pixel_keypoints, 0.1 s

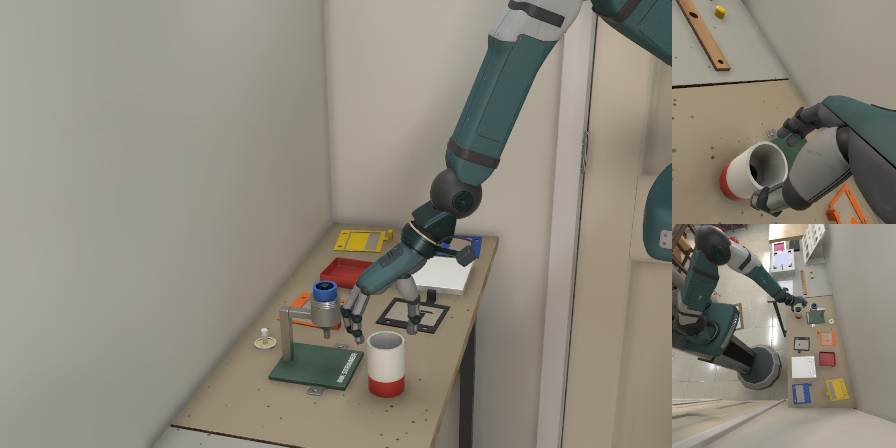R 75 162 1258, 4 92 39, -99 10 -12, 67, tips 15 6 124, 24 88 125, 7 88 126. Camera 743, -4 -92 -39

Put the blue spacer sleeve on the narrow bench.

R536507493562611492513619494t500505500i499495500m500495500
